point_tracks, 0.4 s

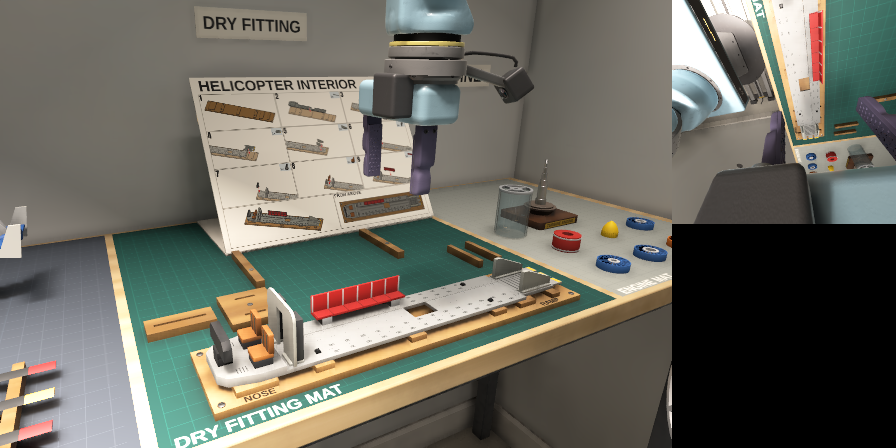R 75 -41 435, -1 94 33, -47 -30 83, 72. Camera 287, 1 -95 -32
0: (425.7, 40.7, 0.396)
1: (448.8, 190.6, 0.397)
2: (387.8, 169.0, 0.473)

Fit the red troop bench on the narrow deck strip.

done
